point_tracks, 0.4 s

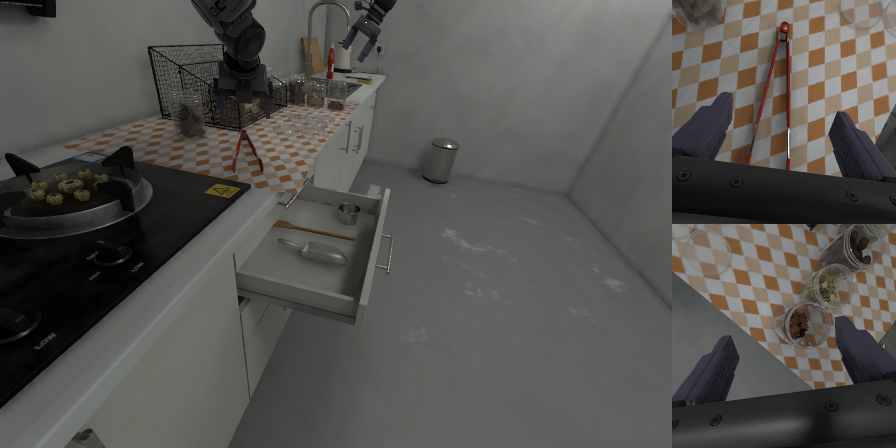R 70 -692 1208, -55 69 47, -55 -73 41, 94. L -219 -275 726, -23 31 92, 96 -6 26, 94. Base. Camera 584, 10 -83 -54
0: (370.5, 21.1, 1.151)
1: (360.7, 58.2, 1.185)
2: (344.4, 44.3, 1.232)
10: (241.9, 70.5, 0.615)
11: (268.7, 110.2, 0.741)
12: (219.5, 108.1, 0.711)
base: (0.000, 0.000, 0.000)

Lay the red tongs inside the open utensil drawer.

0: (370.4, 21.4, 1.152)
1: (360.7, 58.4, 1.185)
2: (344.3, 44.6, 1.232)
10: (242.6, 80.1, 0.625)
11: (268.9, 117.7, 0.751)
12: (220.4, 116.0, 0.721)
